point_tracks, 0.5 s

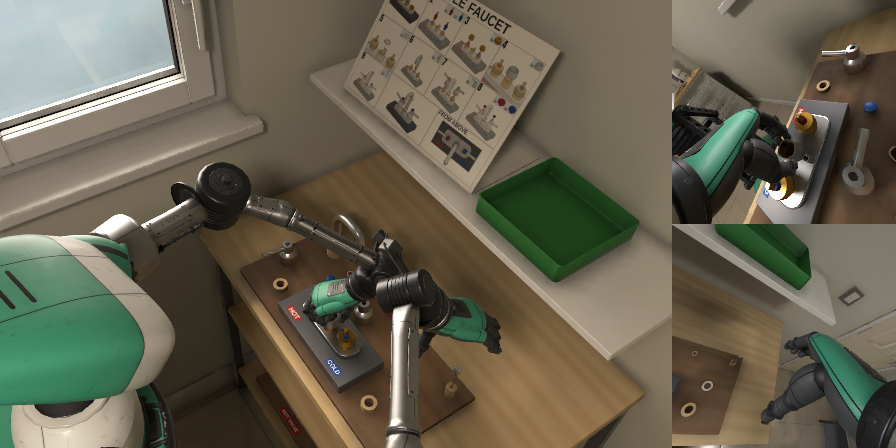R 185 192 1073, -2 69 73, 95 -21 23, 96, tips 15 -12 123, 21 106 124, 4 106 125, -13 107 122, -28 104 102. L -12 193 1386, -2 68 74, 99 10 -7, 29, tips 16 -24 125, 24 -69 125, 6 -68 125, -10 -43 56, -22 -41 51. Base. Camera 1237, 2 -69 -73
0: (461.6, 297.3, 0.986)
1: (416.7, 351.5, 1.060)
2: (482.3, 333.3, 1.086)
3: (0.015, -0.012, 0.123)
4: (0.021, 0.106, 0.124)
5: (0.004, 0.106, 0.125)
6: (-0.013, 0.107, 0.122)
7: (-0.028, 0.104, 0.102)
10: (329.9, 280.3, 1.298)
11: (341.0, 317.1, 1.384)
12: (317.6, 314.4, 1.388)
13: (0.016, -0.024, 0.125)
14: (0.024, -0.069, 0.125)
15: (0.006, -0.068, 0.125)
16: (-0.010, -0.043, 0.056)
17: (-0.022, -0.041, 0.051)
base: (0.000, 0.000, 0.000)

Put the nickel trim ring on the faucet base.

0: (461.6, 297.5, 0.986)
1: (416.7, 351.7, 1.060)
2: (482.3, 333.4, 1.086)
10: (329.9, 284.5, 1.307)
11: (337.4, 320.4, 1.394)
12: (321.3, 318.5, 1.397)
13: (0.017, -0.036, 0.122)
14: (0.023, -0.062, 0.123)
15: (0.006, -0.064, 0.124)
16: (-0.010, -0.042, 0.056)
17: (-0.021, -0.041, 0.051)
